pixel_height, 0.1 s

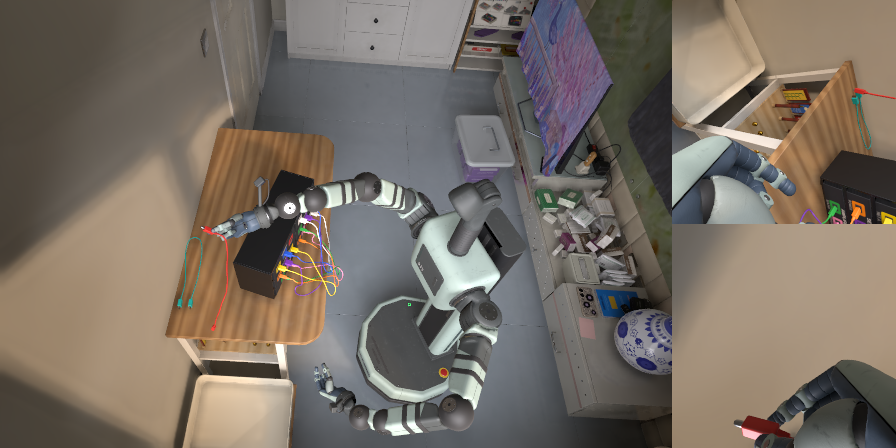R -255 969 606, -66 -40 -63, -62 77 16, 1, tips 13 30 104, 13 49 105, 6 38 53, -8 36 47. L 31 1472 408, -35 -18 92, 52 -85 3, 15, tips 12 -20 105, 13 -59 106, 6 -37 62, -8 -34 55. Base. Camera 1658, 5 83 55, 100 -5 0

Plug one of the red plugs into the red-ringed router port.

R212230688500500500499t502513495i502486495m500500500r500500500 L319368186500500500501t500500500m500500501r500500500 B477548473
